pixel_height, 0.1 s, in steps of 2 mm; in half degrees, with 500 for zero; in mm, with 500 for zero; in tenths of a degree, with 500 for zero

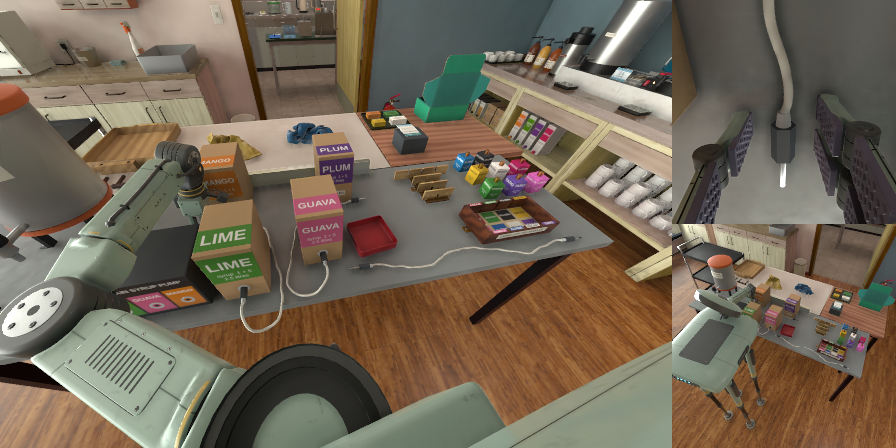R -404 525 463, -15 99 -3, 19 0 -98, 45. Base. Camera 1346, 0 74 68, 100 0 0

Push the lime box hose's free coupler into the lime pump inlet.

R206228410500500500460 B500500500
